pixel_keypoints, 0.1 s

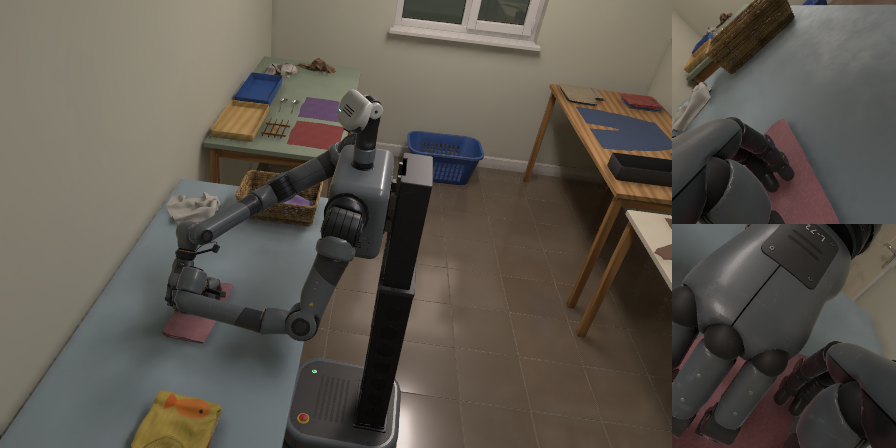R -490 246 1780, -8 81 57, -20 55 -81, 42, tips 16 18 124, 26 76 125, 6 76 125, -15 77 121. L -403 261 1770, -10 81 58, -13 57 -81, 42, tips 17 -18 123, 26 -76 125, 6 -76 125, -15 -76 121. Base. Camera 2098, 9 -82 -57

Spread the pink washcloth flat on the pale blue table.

R347570501355600503345622498t500500500i500500500m500500500r500500500 L374578501t500500500i500500500m500500500r500500500 B500500500
